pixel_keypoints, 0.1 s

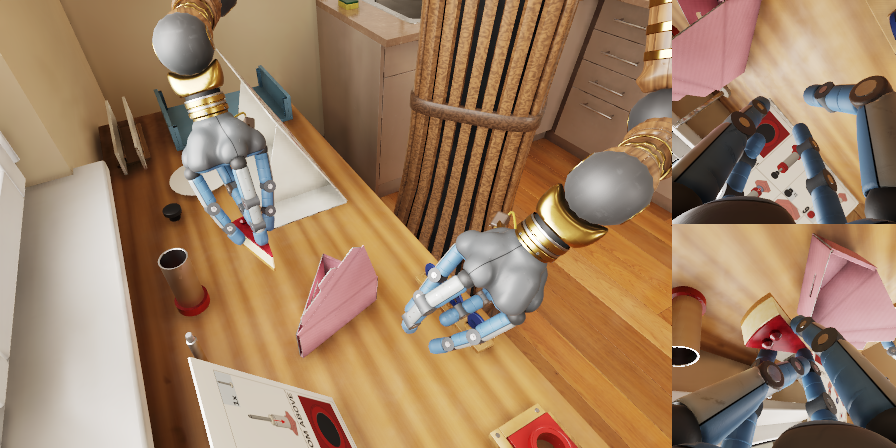R -142 -1 678, 26 90 35, 50 19 -84, 0, tips 0 27 161, 25 -1 188, -1 37 191, -26 0 188. L 143 141 600, -55 64 53, 73 6 68, 70, tips 0 42 179, 27 -9 189, 0 -47 179, -32 -2 189. Base. Camera 646, -4 -72 -69

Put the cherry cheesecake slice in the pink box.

R409398491429502489430506487t500502498i489501496m500495499r513500496 L657571500611637497578646503t500499500i500500500m500500500r500500500 B500500500
